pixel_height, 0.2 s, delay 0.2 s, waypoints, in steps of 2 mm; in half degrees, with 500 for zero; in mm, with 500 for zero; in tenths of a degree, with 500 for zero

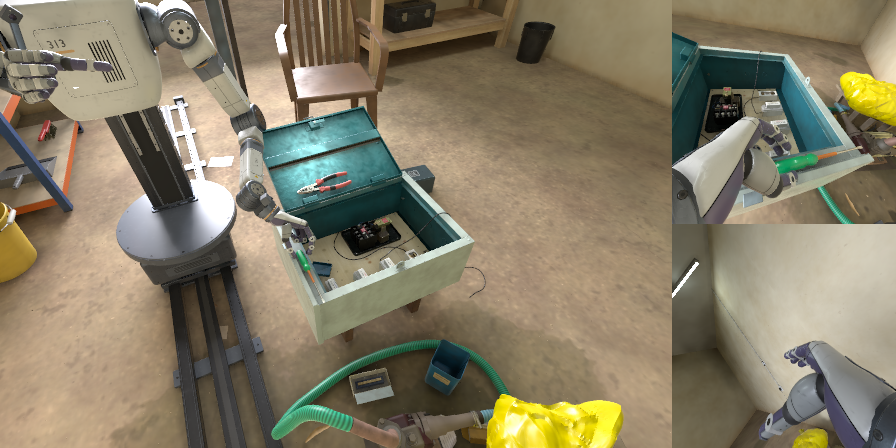R -409 199 553, 100 -1 -7, -7 -41 -91, 96, tips 15 -12 123, 21 106 124, 4 106 125, -13 107 122, -28 104 102. L -124 796 663, 21 70 -68, -90 -13 -41, 30, tips 15 -24 124, 24 -69 125, 6 -69 125, -10 -40 66, -21 -39 60. Base. Camera 1200, -2 71 70, 100 2 0

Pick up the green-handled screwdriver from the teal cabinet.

R076063500 L304251200500500499500t500500499i500500500m500500500r500500500l501500500
